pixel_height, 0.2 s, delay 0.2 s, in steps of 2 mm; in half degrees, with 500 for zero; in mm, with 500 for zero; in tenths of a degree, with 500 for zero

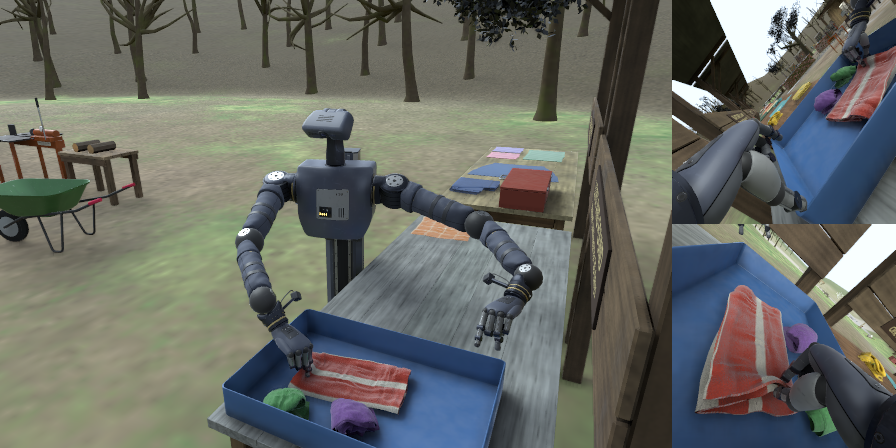R -100 776 985, 14 98 -13, 72 -19 -66, 0, tips 15 39 125, 16 55 126, 6 45 63, -10 43 56, -22 42 51. L 370 675 950, -28 86 -43, 70 49 53, 62, tips 15 6 124, 15 -99 125, 6 -43 74, -10 -40 66, -22 -39 59. Base. Camera 1616, -1 34 94, 100 2 0

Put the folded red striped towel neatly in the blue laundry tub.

R303372417500500500500t501491499i500509499m500499507r500498506l501497505 L487343471500500500499t500500500i500501500m500500500l500500500 B500500500
